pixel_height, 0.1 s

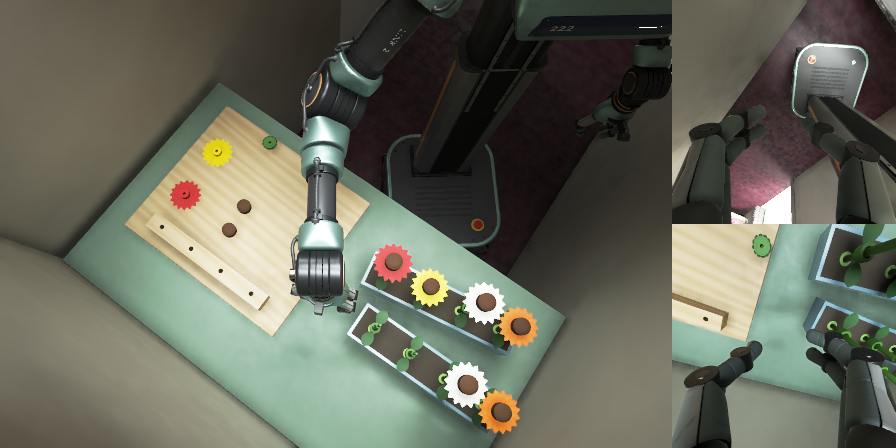R -15 970 102, 2 100 -6, 98 -3 -19, 48, tips 0 -33 146, 12 32 147, -12 33 147. L 673 1156 554, 3 100 0, -100 3 -4, 39, tips 0 29 145, 12 -28 147, -12 -28 147. Base. Camera 1168, 1 97 25, 100 -1 0

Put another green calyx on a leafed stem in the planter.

R322282160500500500501t500500500i500501500m500500500 L592131012500500500501t500501501i500500500m500500500 B500500500
